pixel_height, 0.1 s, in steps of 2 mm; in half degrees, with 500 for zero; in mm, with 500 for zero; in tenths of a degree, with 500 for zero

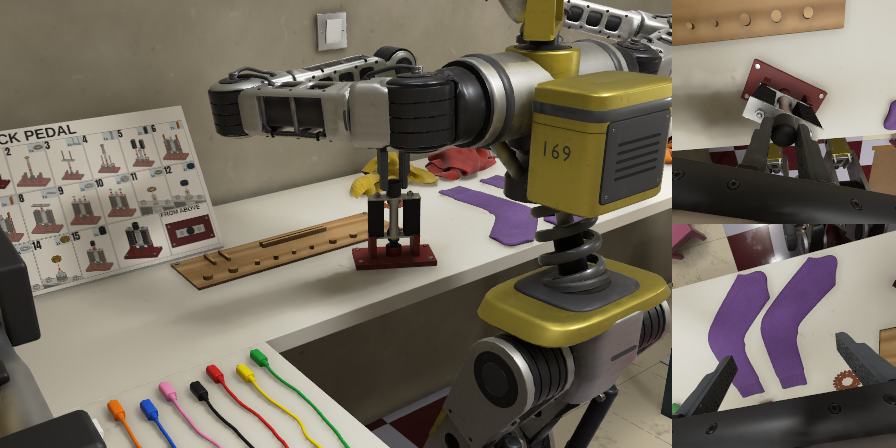R 383 295 1378, 0 100 0, -82 0 -57, 110. L 93 375 1188, 0 100 0, 96 0 28, 26. Base. Camera 1347, -1 36 93, 100 3 0

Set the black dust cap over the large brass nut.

R528112526 L393184484500500500474
